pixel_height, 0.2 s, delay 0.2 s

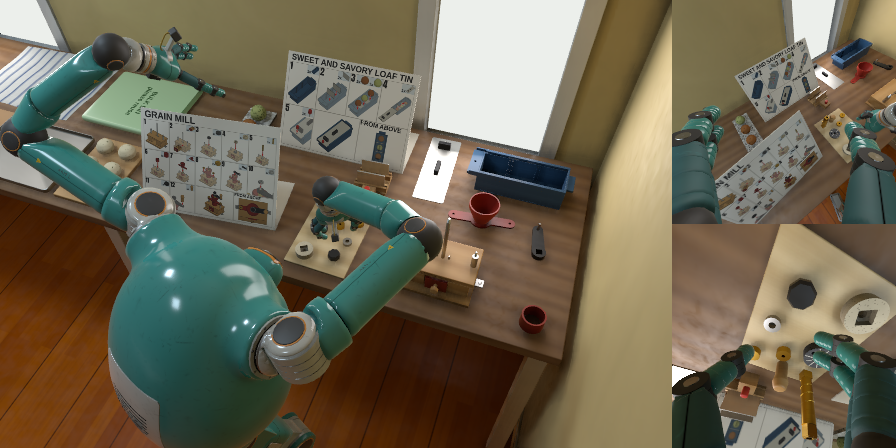R -47 1258 1008, 7 96 27, -99 10 -9, 63, tips 0 -41 145, 12 39 147, -12 39 147. L -339 826 1140, 59 61 52, 54 18 -82, 126, tips 0 75 145, 12 -74 147, -12 -74 147. Base. Camera 1338, -3 77 63, 100 4 0

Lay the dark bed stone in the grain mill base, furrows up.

R318214073501551516501t500500500i500501500m500500500 L203071512500500500500
